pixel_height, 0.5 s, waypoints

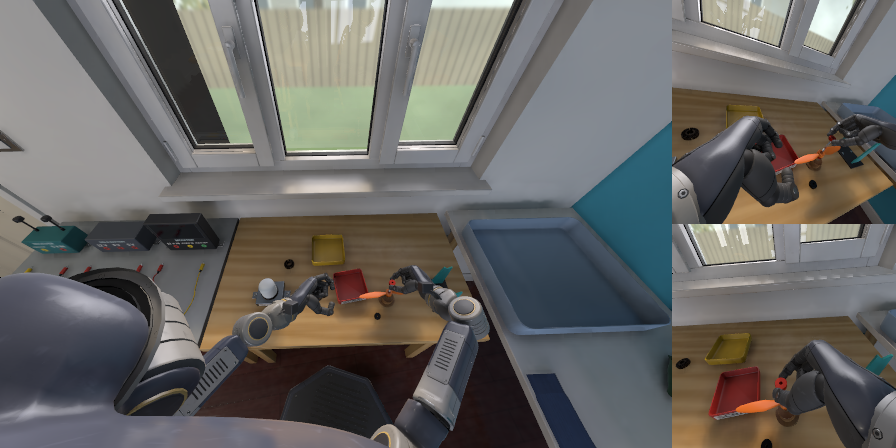R 178 654 297, -62 77 17, 26 0 96, 5, tips 15 33 124, 15 61 125, 7 45 63, -10 43 56, -22 42 51. L -2 626 241, 82 57 0, -1 0 -100, 20, tips 17 -23 106, 17 -72 108, 6 -43 74, -10 -40 66, -21 -40 59. Base. Camera 787, 0 78 63, 100 0 0

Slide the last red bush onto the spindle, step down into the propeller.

R392286110500500499495t501514496i502485495m500500500r500500500l500500500 L334296161500500500501t500500500i500500500m500500500r500500500l501500499 B500500500
